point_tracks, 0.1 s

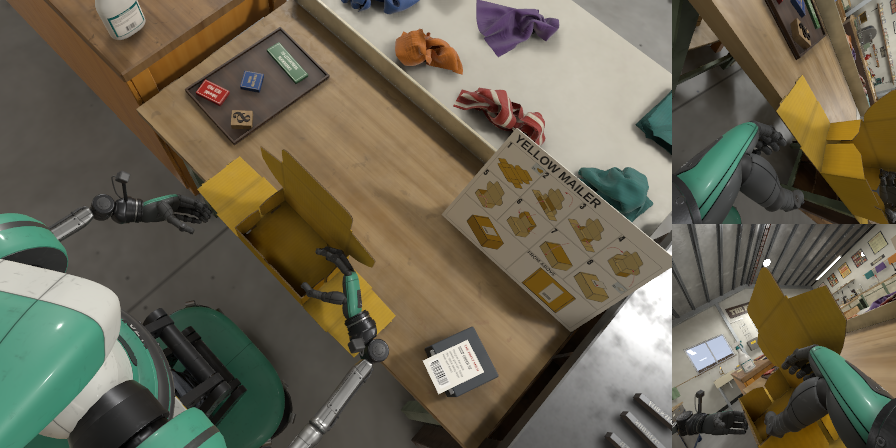R -50 105 1108, -88 -40 27, 40 -91 -5, 68, tips 16 7 123, 21 91 125, 4 91 125, -12 91 122, -20 82 109. L -348 -9 1240, 87 48 0, -28 51 -81, 69, tips 15 -5 124, 21 -89 125, 4 -89 125, -12 -89 122, -27 -91 109. Base. Camera 1183, 5 -34 -94
0: (360.3, 292.7, 1.076)
1: (305.1, 287.2, 1.110)
2: (320.8, 251.5, 1.106)
3: (0.016, 0.007, 0.123)
4: (0.021, 0.091, 0.125)
5: (0.004, 0.091, 0.125)
6: (-0.012, 0.091, 0.122)
7: (-0.020, 0.082, 0.109)
10: (155.5, 196.5, 1.239)
11: (187.8, 228.8, 1.203)
12: (205.9, 210.8, 1.276)
13: (0.015, -0.005, 0.124)
14: (0.021, -0.089, 0.125)
15: (0.004, -0.089, 0.125)
16: (-0.012, -0.089, 0.122)
17: (-0.027, -0.091, 0.109)
base: (0.000, 0.000, 0.000)

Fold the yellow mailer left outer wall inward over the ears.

0: (359.4, 294.3, 1.091)
1: (303.5, 291.1, 1.123)
2: (321.4, 251.3, 1.120)
3: (-0.001, -0.005, 0.118)
4: (0.021, 0.090, 0.125)
6: (-0.012, 0.090, 0.122)
7: (-0.030, 0.081, 0.110)
10: (166.3, 186.6, 1.239)
11: (200.1, 218.0, 1.208)
12: (215.7, 201.7, 1.272)
13: (0.015, -0.009, 0.124)
14: (0.021, -0.087, 0.125)
15: (0.004, -0.088, 0.125)
16: (-0.012, -0.088, 0.122)
17: (-0.027, -0.090, 0.109)
